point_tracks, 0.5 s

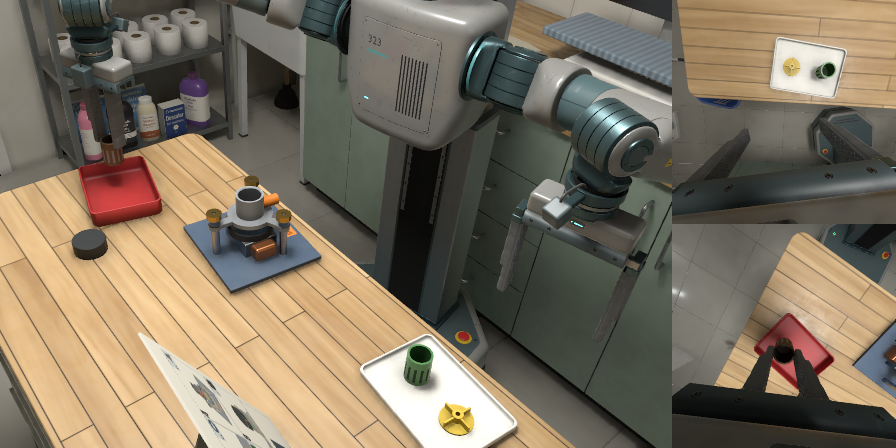R -434 -166 1249, -5 78 62, 88 33 -34, 37. L 290 108 876, -6 78 62, -78 -43 47, 128. Camera 777, 5 -79 -62
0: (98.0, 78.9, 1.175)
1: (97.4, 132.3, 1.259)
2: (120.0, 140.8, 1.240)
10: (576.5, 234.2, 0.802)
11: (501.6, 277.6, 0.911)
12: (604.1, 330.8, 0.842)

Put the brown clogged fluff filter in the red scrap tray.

0: (97.5, 82.7, 1.182)
1: (104.1, 138.3, 1.260)
2: (111.8, 141.3, 1.253)
10: (576.8, 234.3, 0.802)
11: (501.9, 277.7, 0.911)
12: (604.4, 330.9, 0.842)
